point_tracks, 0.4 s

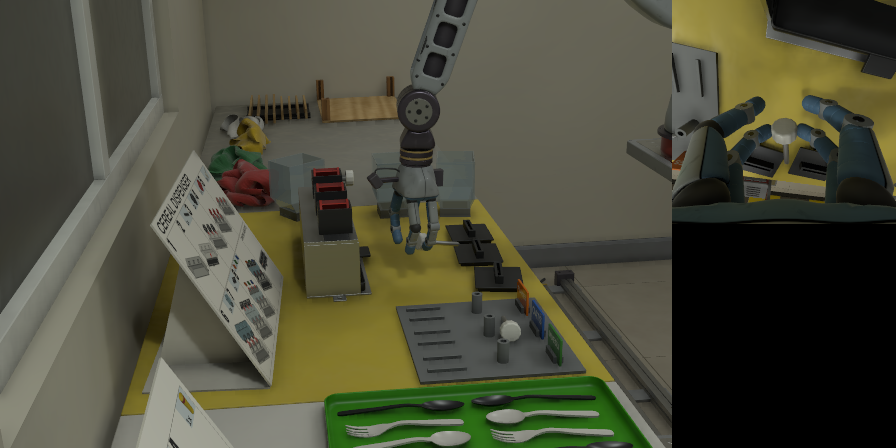R 144 31 1622, 0 95 32, -30 -31 90, 40, tips 18 -28 147, 18 28 146, -18 21 146, -18 -21 146. Base. Camera 649, -4 -94 -33
0: (414.3, 177.8, 1.583)
1: (418.5, 245.1, 1.595)
2: (406.0, 234.6, 1.649)
3: (0.018, -0.028, 0.147)
4: (0.018, 0.028, 0.146)
5: (-0.018, 0.021, 0.146)
6: (-0.018, -0.021, 0.146)
base: (0.000, 0.000, 0.000)

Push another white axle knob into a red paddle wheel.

0: (416.7, 162.5, 1.608)
1: (427.5, 226.9, 1.633)
2: (398.5, 220.9, 1.661)
3: (0.018, -0.028, 0.146)
5: (-0.018, 0.010, 0.142)
6: (-0.018, -0.009, 0.142)
